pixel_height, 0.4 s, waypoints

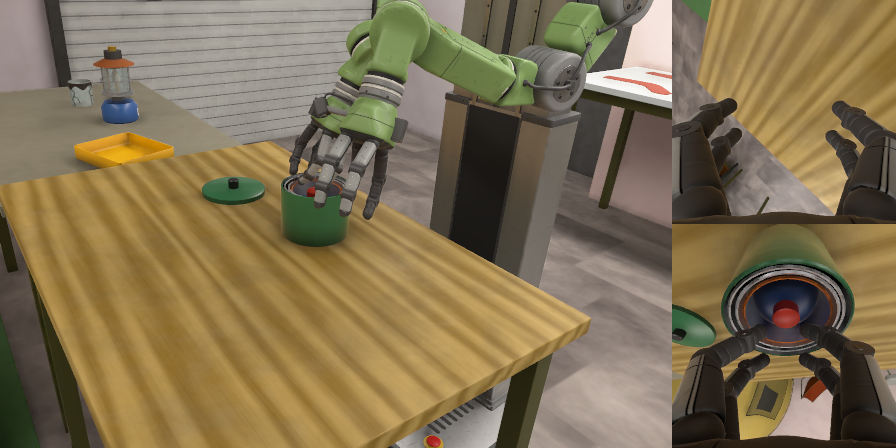R -36 375 965, -42 89 -17, 37 0 -93, 33, tips 19 -25 146, 18 24 147, -18 24 146, -18 -25 146. L 28 321 722, -26 90 -36, 33 43 84, 99, tips 19 58 146, 18 -57 147, -18 -57 147, -18 58 147. Camera 490, 2 44 90, 100 -4 0

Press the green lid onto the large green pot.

R276156136500510502504t500498500i500502500m500503500r500497500 L345204169501500499501i500500500m500500500r500500500
